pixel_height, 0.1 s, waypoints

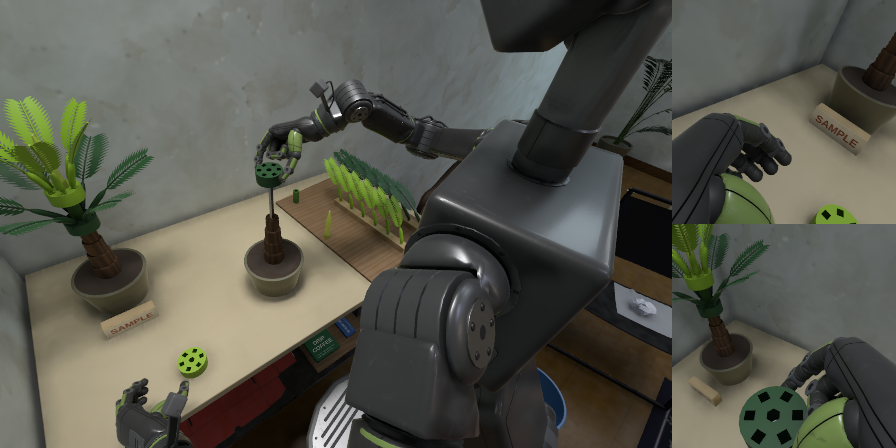R -106 383 597, -36 77 -53, -83 0 56, 36, tips 16 12 124, 15 80 125, 7 45 62, -11 43 56, -22 42 51. L -268 658 253, -5 57 82, 100 1 5, 58, tips 15 -11 124, 21 -83 126, 4 -83 125, -13 -84 122, -28 -85 109. Base. Camera 745, 6 66 75, 100 -9 0

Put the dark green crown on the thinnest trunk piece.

R270172355500500500484t501515498i501485498m500499500r500500500l500500500 L162386087500500500501t500500500i500500500m499499500r500500500l500499500 B500500500
